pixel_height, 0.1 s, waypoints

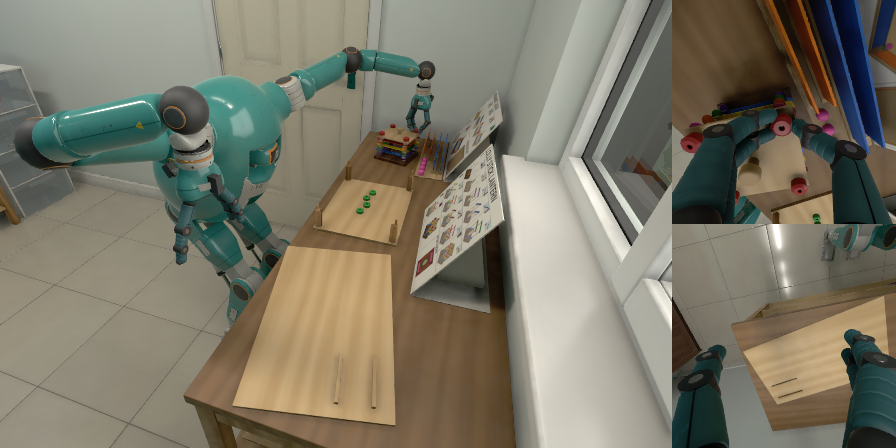R -228 415 556, 0 100 0, 44 0 90, 126, tips 0 -75 146, 12 74 147, -12 74 147. L 362 543 1507, 1 100 -1, 67 -1 -74, 14, tips 0 16 145, 12 -15 146, -12 -16 146. Base. Camera 666, 2 57 82, 100 -3 0

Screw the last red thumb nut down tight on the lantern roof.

R210233251 L416128122501532500486t500492497i500504499m500506498 B500500500
